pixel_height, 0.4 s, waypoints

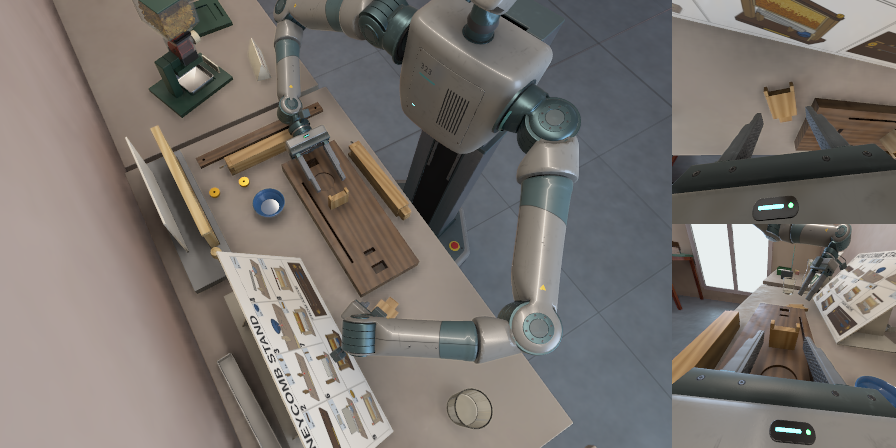R -6 1089 650, 48 26 -84, -87 1 -50, 73. L 125 1104 247, 26 90 34, -75 -3 66, 80. Base. Camera 1178, 1 91 42, 100 -1 0

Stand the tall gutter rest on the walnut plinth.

R329181090 L380316018498497497500
